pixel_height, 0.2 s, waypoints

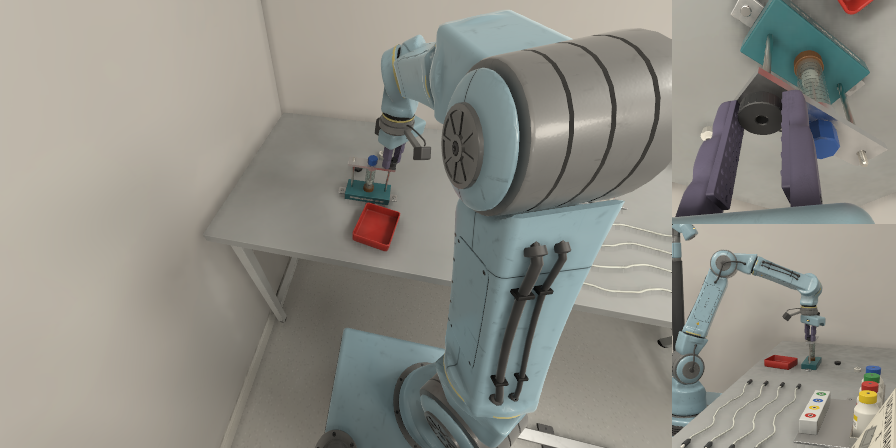R 123 364 463, 0 100 0, -79 0 -61, 25. Camera 489, 0 79 61, 100 0 0

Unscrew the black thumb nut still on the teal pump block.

R391162125500403500492
